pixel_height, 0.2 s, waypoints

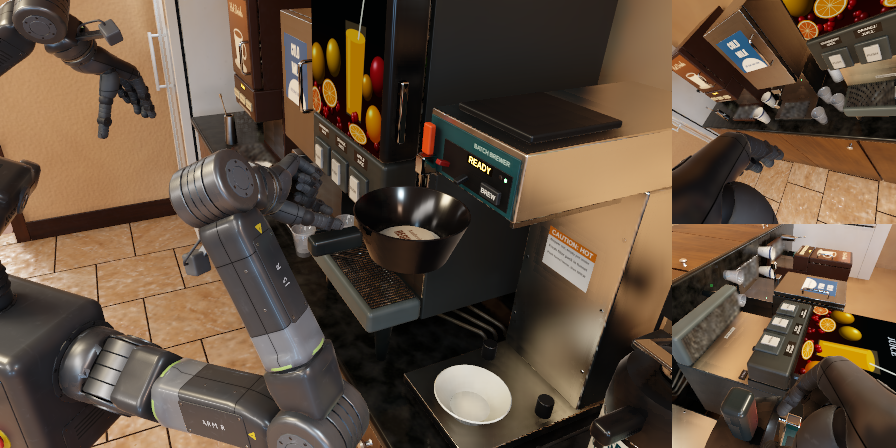R -9 354 650, 81 51 28, -32 -1 95, 16, tips 15 24 124, 15 65 125, 6 45 63, -10 42 56, -22 42 51. L -367 303 898, 0 100 0, -37 0 -93, 96, tips 15 12 123, 21 -106 124, 4 -106 125, -13 -107 122, -28 -104 102. Camera 887, 0 49 87, 100 0 0

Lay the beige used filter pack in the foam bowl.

R340203546496513516512t500490500i499513500m500499506r500499504l501498505 L127120584500500500500
